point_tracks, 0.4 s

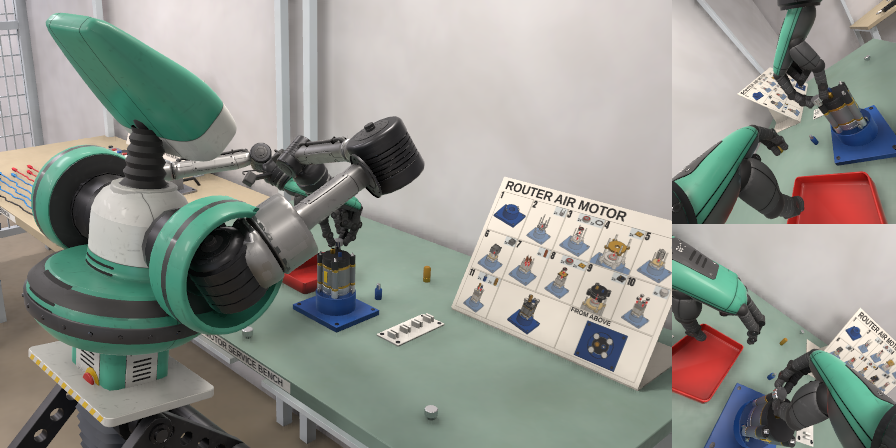R 4 32 1574, -1 94 33, 84 -18 52, 13, tips 15 33 124, 24 61 125, 6 61 125, -10 42 57, -22 41 52. L -26 15 1710, 31 93 21, -86 19 47, 68, tips 15 -5 125, 24 -88 125, 6 -88 125, -10 -40 66, -22 -39 60. Base. Camera 722, 1 -94 -34
0: (337.2, 182.9, 1.534)
1: (330.0, 240.0, 1.566)
2: (343.3, 237.0, 1.583)
3: (0.015, 0.033, 0.124)
4: (0.024, 0.061, 0.125)
5: (0.006, 0.061, 0.125)
6: (-0.010, 0.042, 0.057)
7: (-0.022, 0.041, 0.052)
10: (306.2, 179.6, 1.685)
11: (306.9, 233.1, 1.731)
12: (340.3, 226.0, 1.689)
13: (0.015, -0.005, 0.125)
14: (0.024, -0.088, 0.125)
15: (0.006, -0.088, 0.125)
16: (-0.010, -0.040, 0.066)
17: (-0.022, -0.039, 0.060)
base: (0.000, 0.000, 0.000)

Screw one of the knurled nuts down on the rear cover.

0: (335.9, 182.4, 1.535)
1: (331.4, 237.3, 1.579)
2: (340.5, 238.4, 1.573)
3: (0.018, 0.051, 0.117)
4: (0.022, 0.050, 0.122)
5: (0.006, 0.053, 0.121)
6: (-0.010, 0.042, 0.056)
7: (-0.021, 0.040, 0.052)
10: (306.5, 179.7, 1.685)
11: (307.2, 233.3, 1.731)
12: (340.6, 226.1, 1.689)
13: (0.015, -0.004, 0.125)
17: (-0.021, -0.039, 0.060)
